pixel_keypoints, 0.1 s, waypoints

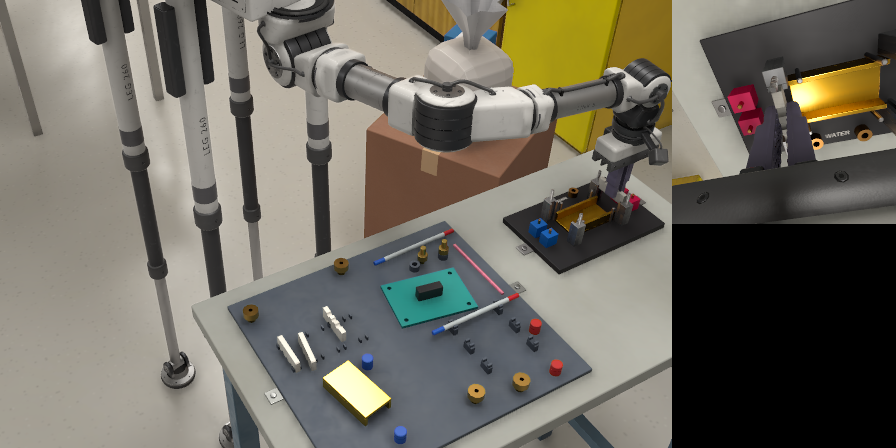R 509 -65 1542, 1 75 66, -87 33 -36, 7. Base. Camera 1038, 0 -75 -66

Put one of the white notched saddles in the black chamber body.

R790372504780448503772453504 B500500500
